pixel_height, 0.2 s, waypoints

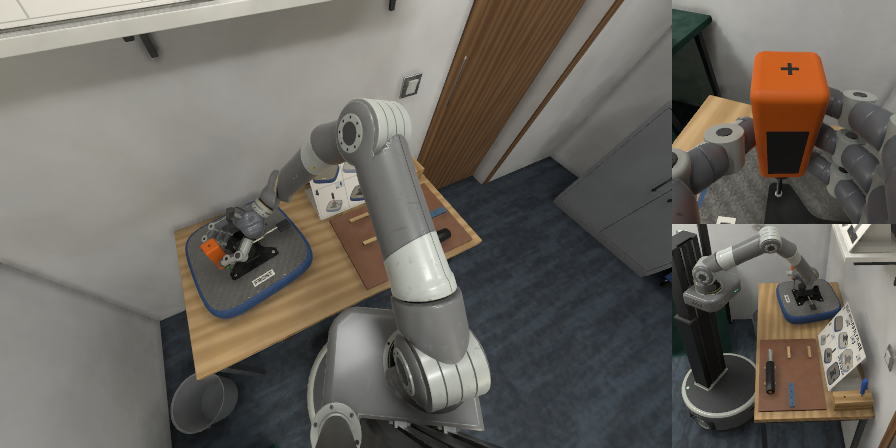R -349 694 337, -69 43 -59, -65 1 76, 36, tips 0 -30 175, 30 28 178, 0 29 178, -30 30 178. Base. Head 5 57. Camera 931, 0 84 54, 100 0 0

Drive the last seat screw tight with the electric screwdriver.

R219252242500499500485t500527490i500483495m500483494r500482494 B500500500
